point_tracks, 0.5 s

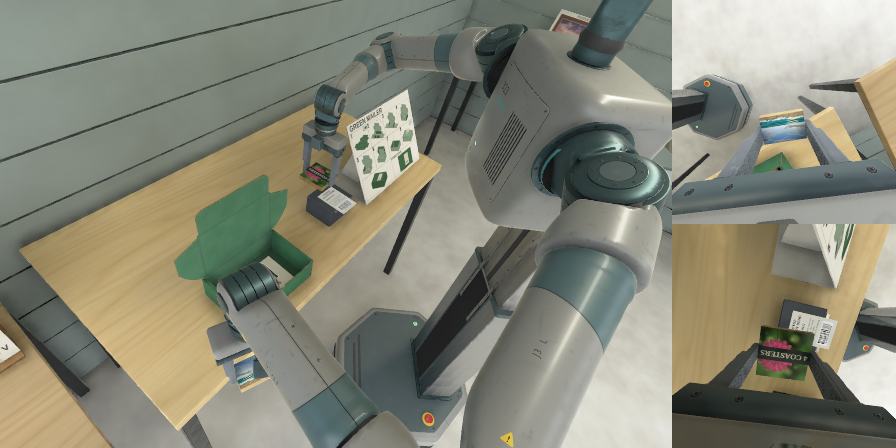R -55 -158 1152, -15 67 73, 82 49 -29, 90. L -157 271 687, -14 68 72, -87 27 -41, 74. Base. Camera 910, 14 -67 -73
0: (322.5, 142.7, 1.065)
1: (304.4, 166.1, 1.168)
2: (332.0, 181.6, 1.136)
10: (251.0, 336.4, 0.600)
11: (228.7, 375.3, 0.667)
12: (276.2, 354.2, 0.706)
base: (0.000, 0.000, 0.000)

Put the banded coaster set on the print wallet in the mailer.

0: (330.8, 170.8, 0.978)
1: (312.4, 194.1, 1.080)
2: (338.5, 210.6, 1.049)
10: (228.2, 320.6, 0.633)
11: (211.1, 350.8, 0.712)
12: (254.0, 347.4, 0.728)
